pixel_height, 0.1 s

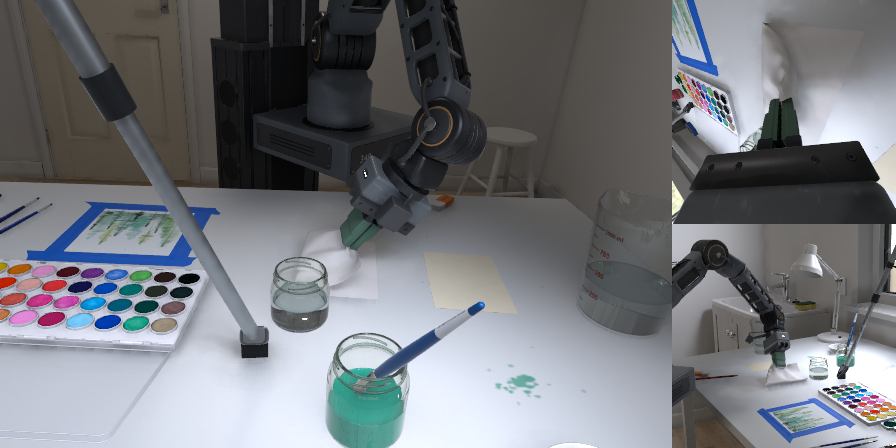R 39 304 603, -56 82 12, 82 53 23, 2. Camera 358, 2 43 90, 100 -5 0

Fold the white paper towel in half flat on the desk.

R352230058488503514502
